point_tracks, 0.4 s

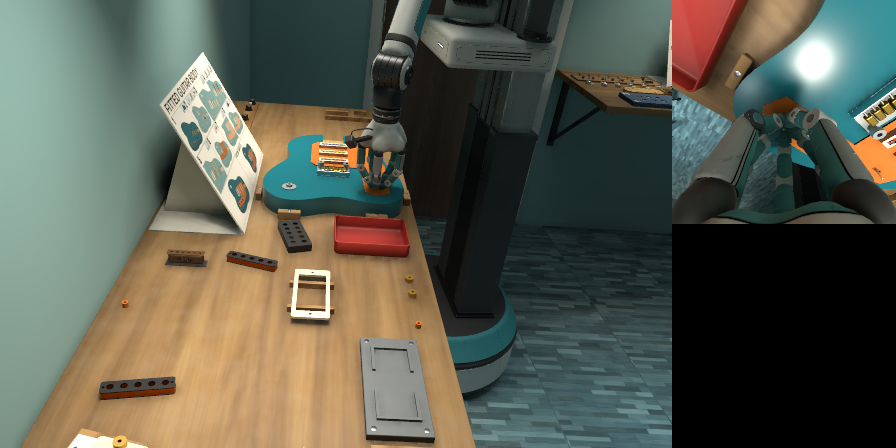R 96 -94 1288, -7 87 49, 24 -46 86, 2, tips 0 -8 145, 9 -3 145, 6 7 145, -5 8 145, -9 -2 145. Base. Camera 600, 7 -87 -49
0: (383.3, 131.6, 1.229)
1: (376.3, 183.6, 1.278)
2: (378.0, 179.8, 1.297)
3: (0.000, -0.008, 0.145)
4: (0.009, -0.003, 0.145)
5: (0.006, 0.007, 0.145)
6: (-0.005, 0.008, 0.145)
7: (-0.009, -0.002, 0.145)
base: (0.000, 0.000, 0.000)

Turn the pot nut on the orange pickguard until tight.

0: (382.9, 130.4, 1.228)
1: (379.2, 184.3, 1.271)
2: (374.4, 177.1, 1.303)
3: (0.000, -0.018, 0.146)
4: (0.017, -0.005, 0.146)
5: (0.010, 0.014, 0.146)
6: (-0.010, 0.015, 0.146)
7: (-0.017, -0.006, 0.146)
